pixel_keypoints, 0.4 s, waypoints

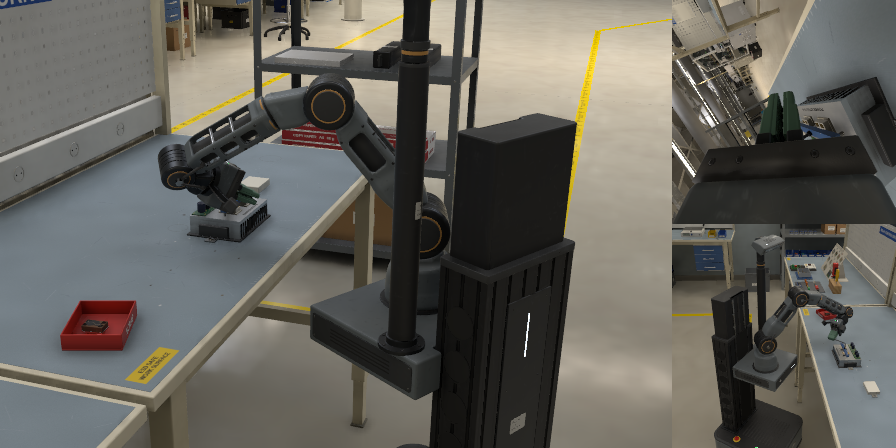R -187 -61 1840, 72 28 64, -44 89 10, 4. Base. Camera 700, 1 -94 -35

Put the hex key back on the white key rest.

R375431495418449502415460501 B500500500
